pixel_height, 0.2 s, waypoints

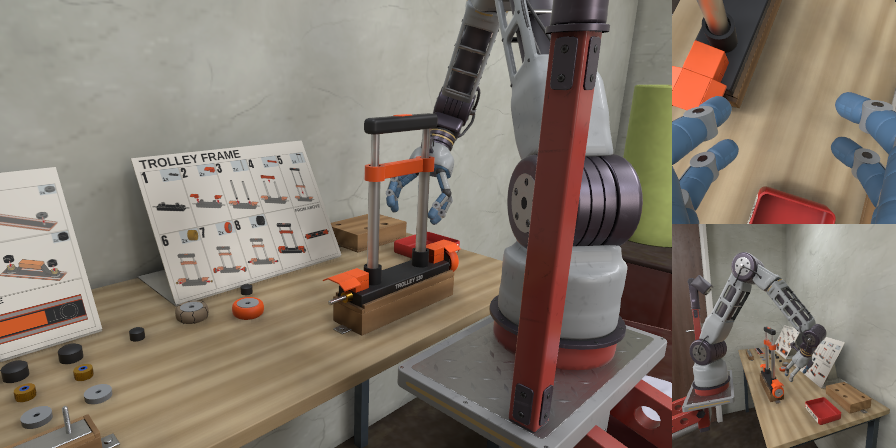R 165 278 1054, -38 83 -41, -87 -16 47, 74, tips 18 -45 147, 18 45 147, -18 45 147, -18 -45 147. Base. Camera 426, 0 28 96, 100 0 0

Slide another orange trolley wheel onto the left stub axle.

R388210149519487491502t500500500i500501500m500501500r500499500 B500500500
